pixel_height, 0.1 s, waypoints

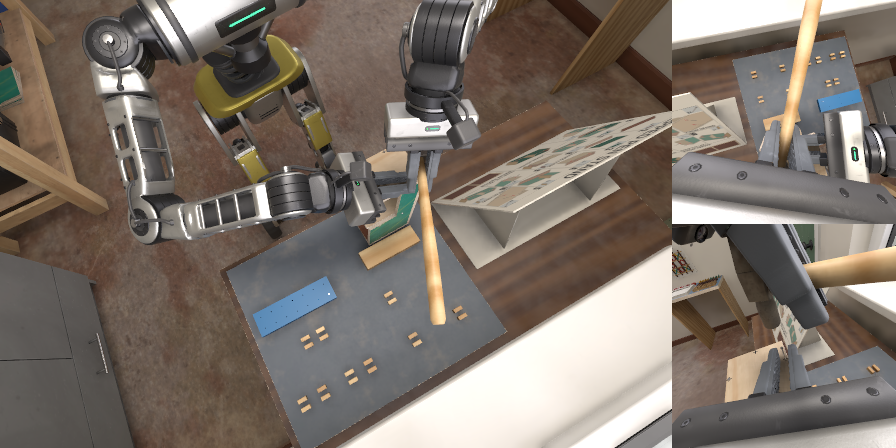R 86 541 272, 87 40 28, 31 0 -95, 13. L 98 477 239, 0 91 -41, -100 -1 -1, 12. Base. Camera 806, -6 94 34, 100 6 0

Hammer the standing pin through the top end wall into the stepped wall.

R399183267500500500500 L418182331500500500488 B500500500
